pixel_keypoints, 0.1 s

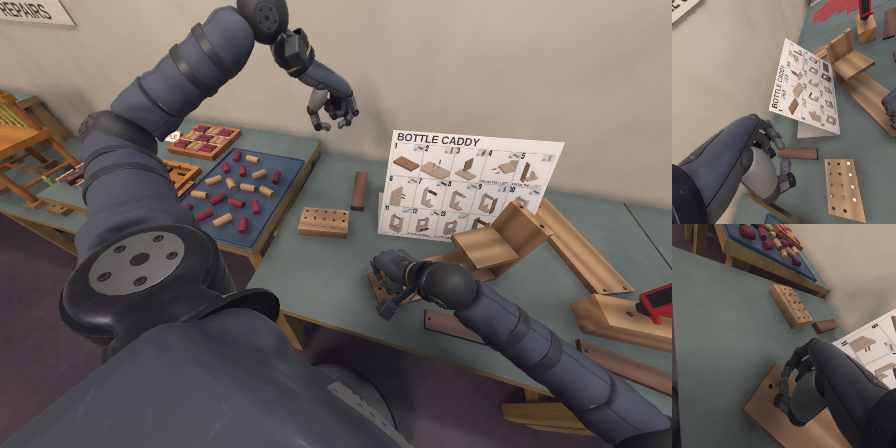R 115 144 559, -1 60 80, -45 -72 53, 0, tips 18 36 106, 19 54 108, 7 45 62, -10 42 56, -22 41 51. L -5 -208 498, 0 63 77, -93 28 -23, 7, tips 17 -32 106, 18 -63 107, 7 -44 74, -10 -40 66, -22 -39 59. Base. Head 40 51. Camera 568, 0 -63 -77

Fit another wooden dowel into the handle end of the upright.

R555554508547595503541580510t501503498i501496498m500500500r500500500l501500500 L496265500493361502501358498i500501500m500500500r500500500l500500500 B500500500 E499500
